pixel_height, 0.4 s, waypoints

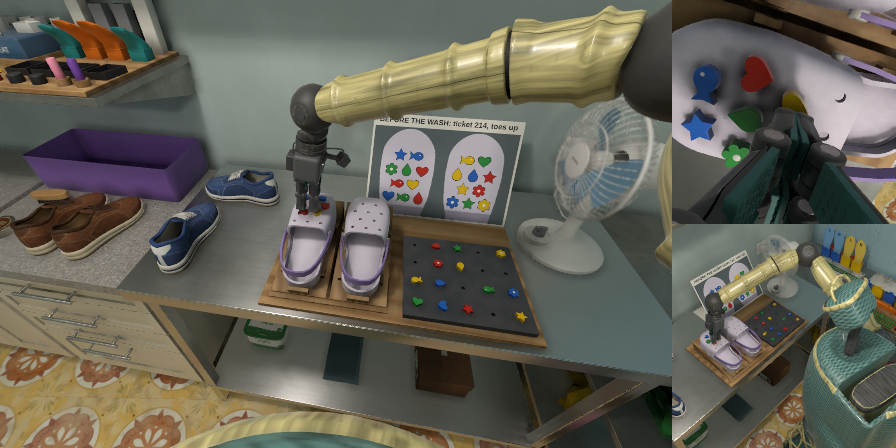R -69 446 565, -11 99 1, -16 0 -99, 0. Base. Camera 615, 0 67 74, 100 0 0

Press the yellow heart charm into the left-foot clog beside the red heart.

R307207155500500500500 B500500500
